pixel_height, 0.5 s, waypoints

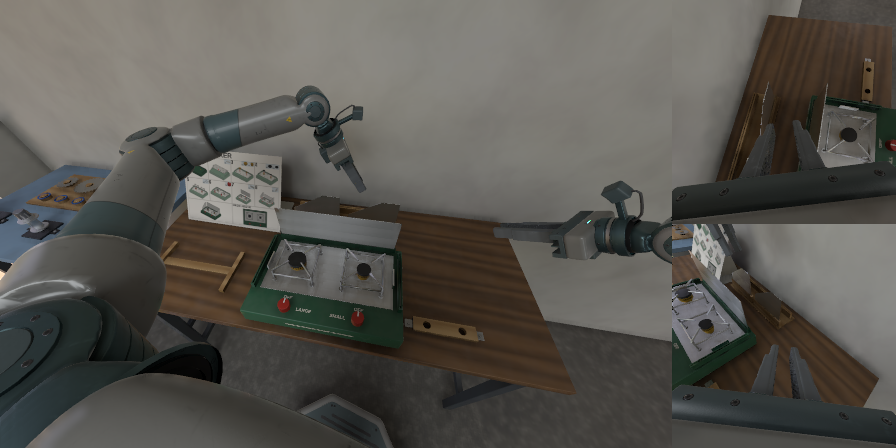R 413 417 381, -40 64 65, 85 0 52, 20. L 70 411 566, 48 87 8, 16 0 -99, 31. Base. Head 23 46. Camera 708, 0 72 69, 100 0 0

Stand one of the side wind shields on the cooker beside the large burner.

R503229291500500500500 L393190216500539522497 B500500500 E500500
